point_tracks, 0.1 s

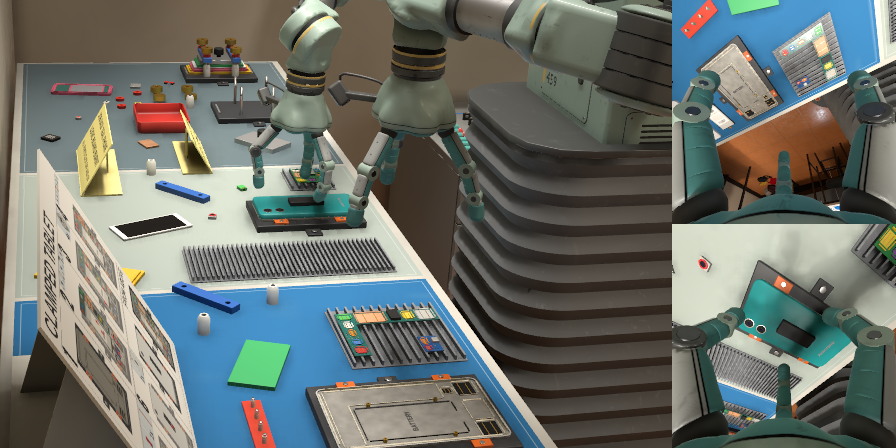R -65 -68 1771, -12 92 37, 96 1 27, 96, tips 0 -56 146, 48 28 147, -48 28 147. L 81 -29 1295, -6 92 39, -22 -39 89, 142, tips 0 82 147, 71 -41 147, -71 -41 147. Base. Camera 696, 6 -92 -39
0: (301.6, 107.4, 1.726)
1: (257.8, 179.3, 1.756)
2: (328.9, 181.0, 1.787)
3: (0.000, -0.056, 0.146)
4: (0.048, 0.028, 0.147)
5: (-0.048, 0.028, 0.147)
10: (414.1, 98.3, 1.248)
11: (386.8, 173.4, 1.368)
12: (426.2, 225.8, 1.223)
13: (0.000, 0.082, 0.147)
14: (0.071, -0.041, 0.147)
15: (-0.071, -0.041, 0.147)
base: (0.000, 0.000, 0.000)

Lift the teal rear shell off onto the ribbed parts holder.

0: (301.6, 111.3, 1.729)
1: (257.7, 183.0, 1.758)
2: (329.0, 184.6, 1.789)
3: (0.000, -0.057, 0.147)
4: (0.049, 0.028, 0.147)
5: (-0.049, 0.028, 0.147)
10: (414.2, 98.2, 1.249)
11: (386.8, 173.4, 1.368)
12: (426.2, 225.7, 1.223)
